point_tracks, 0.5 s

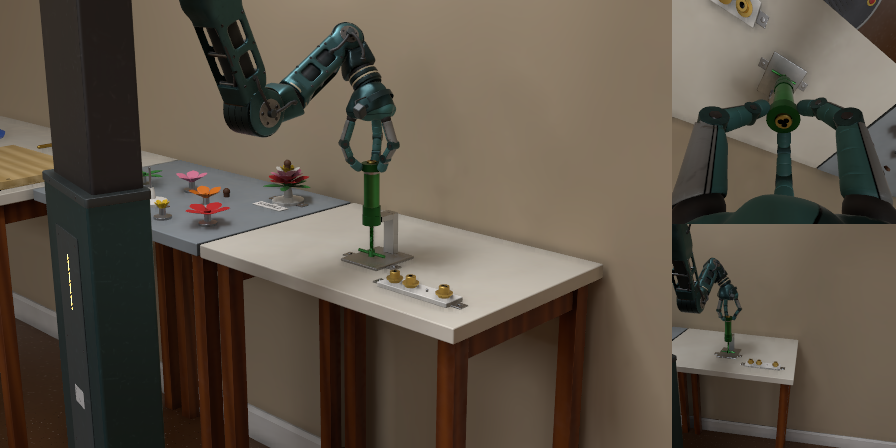R 70 -121 2053, 1 96 28, -70 -19 69, 37, tips 0 -28 151, 23 13 152, -23 13 152. Base. Camera 663, -1 -96 -28
0: (370.1, 102.1, 2.019)
1: (380.8, 164.3, 2.033)
2: (360.0, 160.1, 2.072)
3: (0.000, -0.028, 0.151)
4: (0.023, 0.013, 0.152)
5: (-0.023, 0.013, 0.152)
base: (0.000, 0.000, 0.000)

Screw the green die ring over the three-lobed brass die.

0: (370.3, 102.3, 2.018)
1: (384.9, 161.9, 2.056)
2: (355.0, 162.9, 2.048)
3: (0.000, -0.028, 0.152)
4: (0.025, 0.015, 0.152)
5: (-0.024, 0.014, 0.152)
